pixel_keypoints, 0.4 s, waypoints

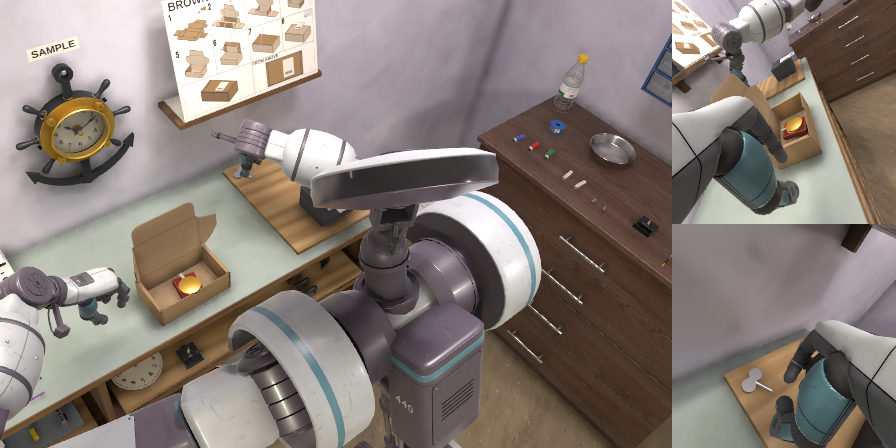R -243 -160 1830, -26 60 75, 33 -68 66, 9, tips 24 37 133, 26 80 135, 9 55 93. L -502 191 1438, 0 56 83, -63 65 -43, 16, tips 22 -33 153, 23 -83 154, 8 -55 93. Base. Camera 1367, 11 -67 -74

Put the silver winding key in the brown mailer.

R421366526411415524416404526t500500500i500500500m500500500 L259587500271633501281619499t500500500i500499500m500500500 B500500500
